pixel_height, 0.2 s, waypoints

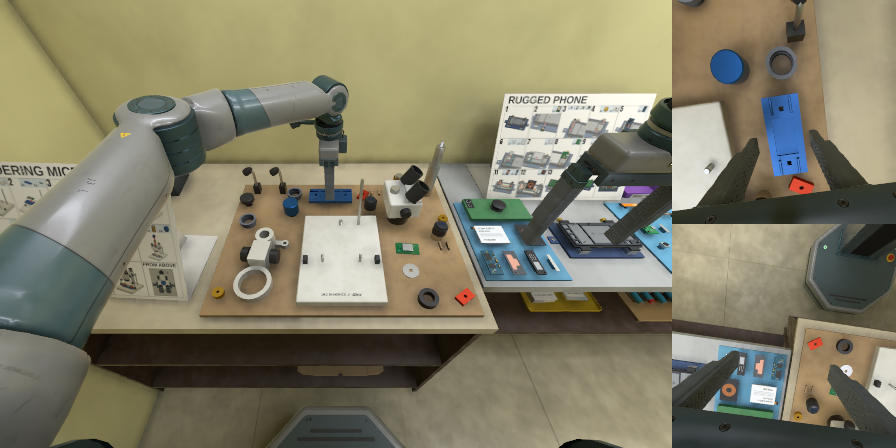R 381 326 270, 0 100 0, -100 0 0, 128. L -18 502 599, 0 100 0, 0 0 100, 72. Base. Head 0 48. Camera 567, 0 74 67, 100 0 0

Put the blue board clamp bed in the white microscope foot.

R572233241500500500500 L329187061500500500500 B500500500 E499500
